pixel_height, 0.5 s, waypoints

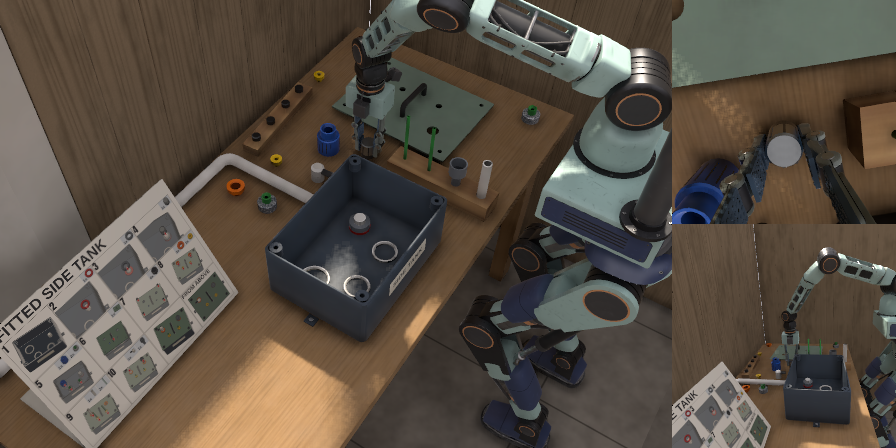R 68 1290 1291, 0 100 0, 86 0 -50, 35. Base. Camera 1324, -1 78 63, 100 1 0

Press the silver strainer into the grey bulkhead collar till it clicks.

R368133070500500500465 B500500500
